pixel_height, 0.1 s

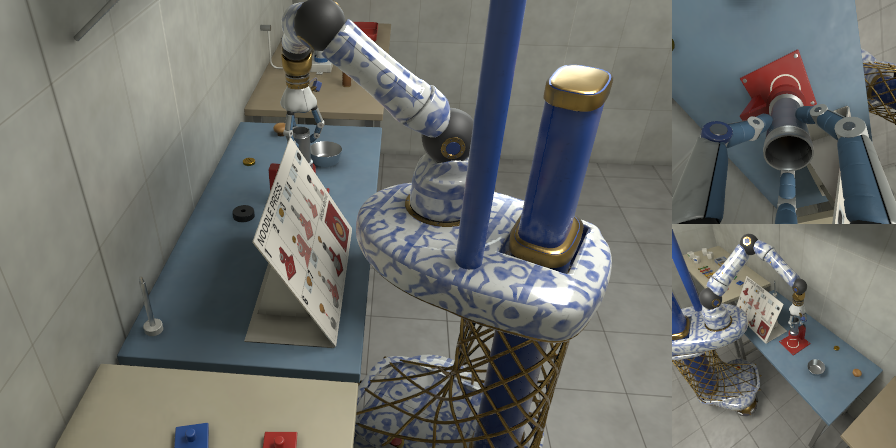R -99 730 1427, 0 100 0, 50 0 -87, 40, tips 0 -23 146, 28 7 146, -25 21 146. Base. Camera 928, 0 58 82, 100 1 0

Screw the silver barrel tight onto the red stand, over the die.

R299138199500501500487t500502499i496499499m503498499 B500500500
